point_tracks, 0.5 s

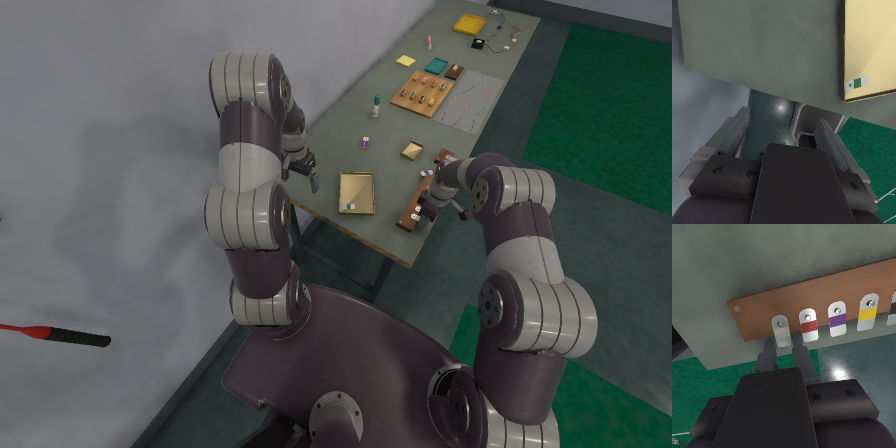R 288 -12 837, 0 51 86, 58 -70 41, 25. L -110 -130 803, 0 51 86, 89 38 -23, 94. Camera 745, 0 -51 -86
0: (436.1, 197.6, 0.733)
1: (420.6, 224.4, 0.827)
2: (426.8, 214.6, 0.846)
10: (294.3, 152.5, 0.700)
11: (315.7, 187.7, 0.790)
12: (284.0, 174.9, 0.816)

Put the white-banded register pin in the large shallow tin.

0: (436.5, 196.7, 0.730)
1: (421.6, 222.7, 0.826)
2: (426.4, 215.0, 0.841)
10: (294.4, 152.6, 0.700)
11: (315.7, 187.7, 0.790)
12: (284.0, 174.9, 0.816)
